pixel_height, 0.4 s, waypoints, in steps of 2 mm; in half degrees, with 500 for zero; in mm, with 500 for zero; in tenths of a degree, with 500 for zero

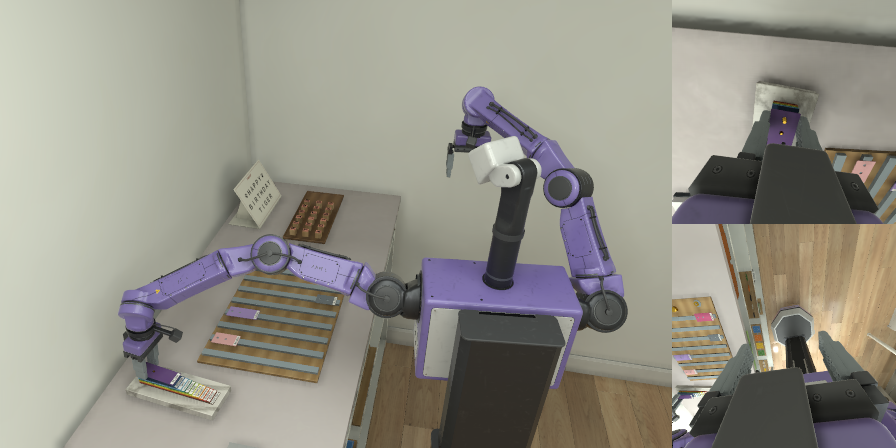R 386 729 1431, 0 100 0, 100 0 -9, 94. L -472 1082 1011, -7 100 2, 31 0 95, 39. Base. Camera 1998, 1 54 84, 100 -1 0

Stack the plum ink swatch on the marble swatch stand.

R466172634 L146367456499500496494 B500500500
